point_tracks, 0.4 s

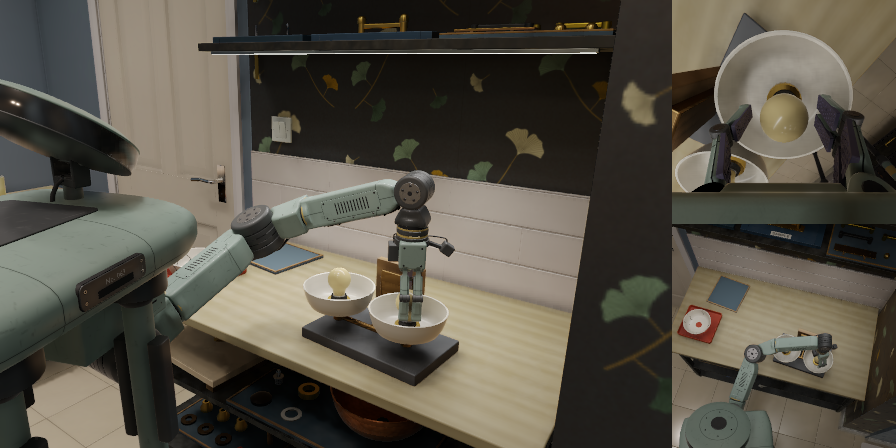R 151 168 1099, -1 96 29, -7 29 -96, 80. Base. Camera 1455, 1 -96 -29
0: (410.3, 249.4, 1.065)
1: (405.9, 293.5, 1.147)
2: (409.0, 314.4, 1.051)
base: (0.000, 0.000, 0.000)

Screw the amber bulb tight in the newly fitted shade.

0: (406.2, 219.7, 1.044)
1: (403.8, 266.2, 1.128)
2: (411.5, 285.5, 1.032)
